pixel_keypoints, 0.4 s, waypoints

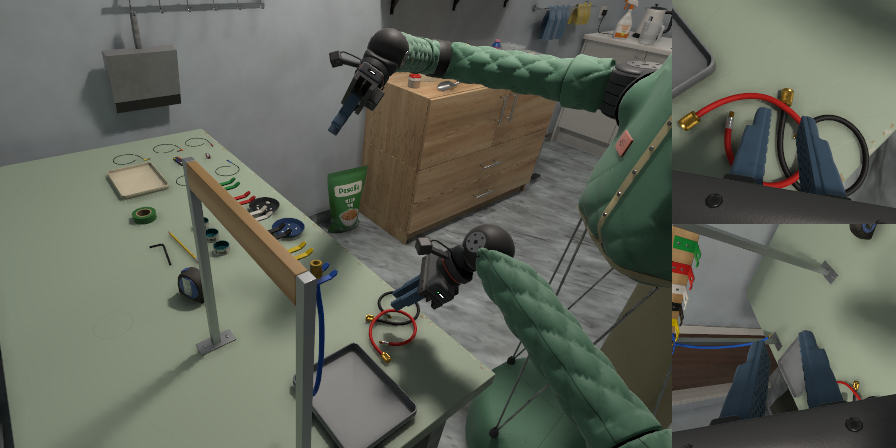R 2 -198 866, -52 81 -26, -21 17 96, 25. L 127 151 874, -68 51 53, 23 -53 82, 22. Camera 687, 5 -83 -55

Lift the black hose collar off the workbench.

R530287500 L605578521560607520556628521
